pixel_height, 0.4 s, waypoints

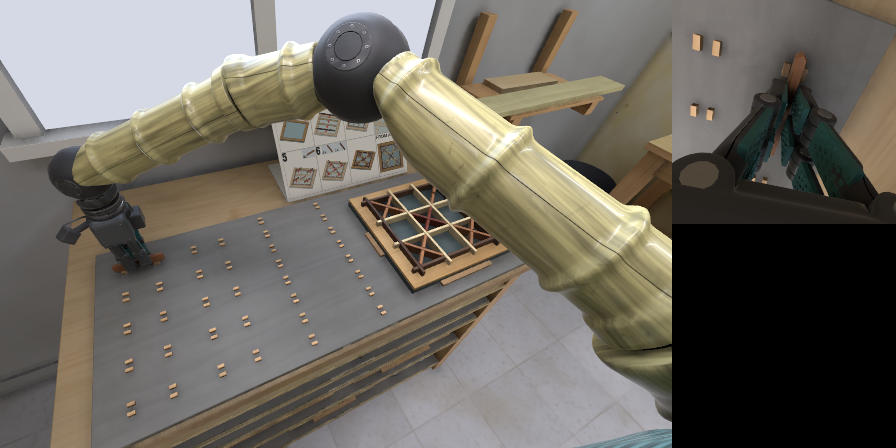R -391 579 419, 0 100 0, -44 0 90, 7. Base. Camera 621, 6 72 69, 100 -8 0

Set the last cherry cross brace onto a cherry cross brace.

R135239095500500500493 B500500500
